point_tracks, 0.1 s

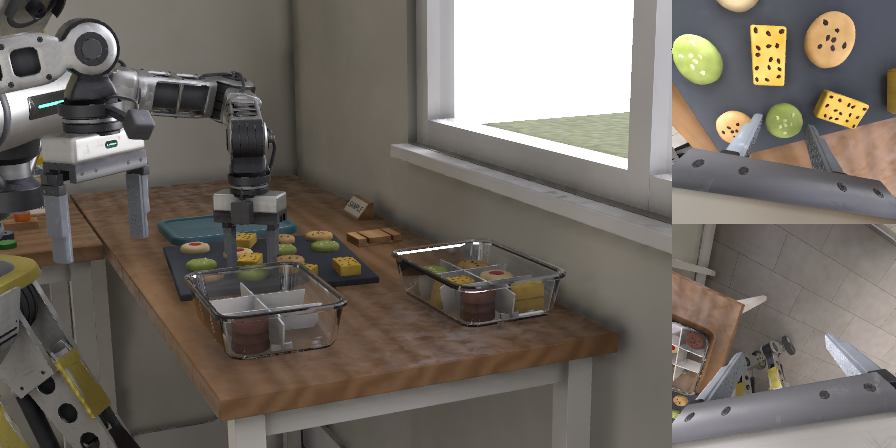R -257 16 1149, 3 97 22, -50 21 -84, 110. L -138 66 1721, 2 97 23, 96 5 -28, 59. Base. Camera 1268, -3 -97 -22
0: (92.4, 129.6, 1.123)
1: (140.4, 225.6, 1.204)
2: (58.6, 251.6, 1.095)
10: (248.5, 191.8, 1.693)
11: (273.9, 264.6, 1.709)
12: (228.8, 261.7, 1.732)
base: (0.000, 0.000, 0.000)

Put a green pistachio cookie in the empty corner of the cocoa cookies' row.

0: (92.5, 129.8, 1.123)
1: (140.5, 225.7, 1.204)
2: (58.7, 251.7, 1.095)
10: (248.6, 198.3, 1.696)
11: (274.3, 270.8, 1.712)
12: (229.3, 268.2, 1.734)
